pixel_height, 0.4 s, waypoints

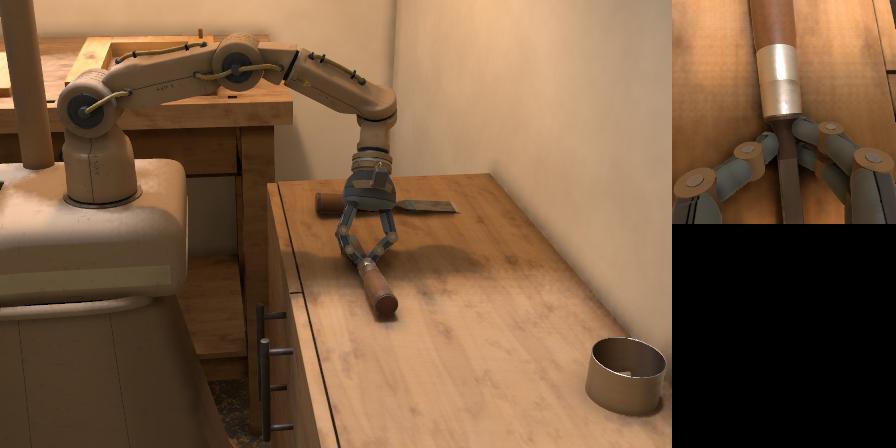R 52 552 1059, -7 80 -59, -98 -16 -11, 6, tips 0 -9 120, 10 12 122, -10 11 122. Camera 570, 1 43 90, 100 -2 0

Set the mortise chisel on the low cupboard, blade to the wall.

R363259014500500500494t500499500i500501500m500501500
